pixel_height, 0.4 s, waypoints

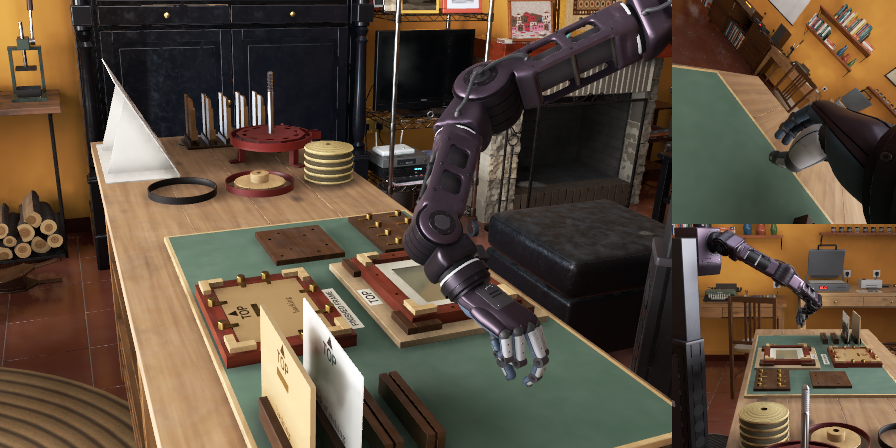R 236 477 761, 19 96 -20, 65 -27 -71, 16, tips 13 25 105, 20 54 105, 5 54 105, -8 34 56, -18 33 50. Base. Camera 568, 1 35 94, 100 -2 0

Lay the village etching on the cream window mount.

R473354120507557505500t500500500i500500500m500500501r499500500l500500501 B500500500
